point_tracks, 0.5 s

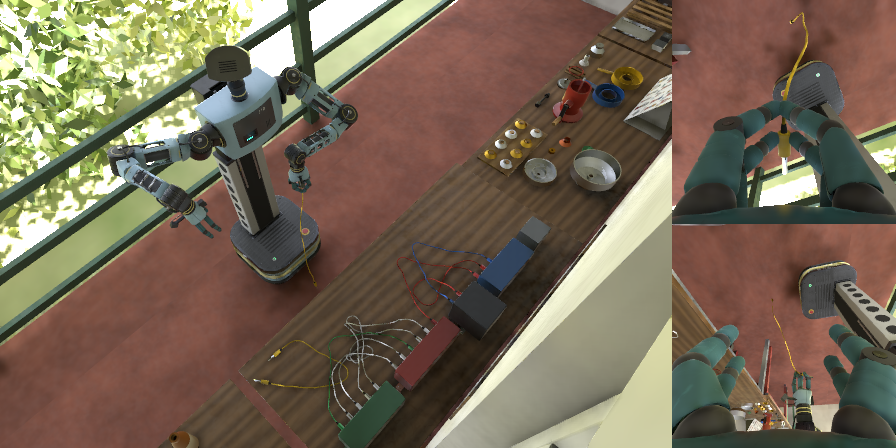R -472 -5 1747, 26 37 89, -58 -67 45, 89, tips 19 -52 131, 19 52 131, -19 52 131, -19 -52 131. L -153 -162 2084, 4 53 85, -96 26 -11, 0, tips 19 1 131, 19 -8 132, -19 -12 130, -19 12 131. Base. Camera 2594, -5 -53 -85
0: (189.6, 208.5, 1.640)
1: (213.9, 231.6, 1.722)
2: (200.3, 211.8, 1.772)
3: (0.019, -0.052, 0.131)
4: (0.019, 0.052, 0.131)
5: (-0.019, 0.052, 0.131)
6: (-0.019, -0.052, 0.131)
10: (297.0, 169.2, 1.982)
11: (297.9, 186.8, 2.083)
12: (302.3, 185.6, 2.085)
13: (0.019, 0.001, 0.131)
14: (0.019, -0.008, 0.132)
15: (-0.019, -0.012, 0.130)
16: (-0.019, 0.012, 0.131)
base: (0.000, 0.000, 0.000)

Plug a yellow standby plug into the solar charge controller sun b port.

0: (189.4, 209.2, 1.640)
1: (213.8, 232.3, 1.722)
2: (200.1, 212.3, 1.772)
4: (0.019, 0.053, 0.131)
10: (296.9, 169.5, 1.981)
11: (297.8, 187.0, 2.082)
12: (302.2, 185.9, 2.084)
13: (0.019, -0.020, 0.117)
14: (0.019, 0.025, 0.110)
15: (-0.019, 0.018, 0.113)
16: (-0.019, -0.018, 0.113)
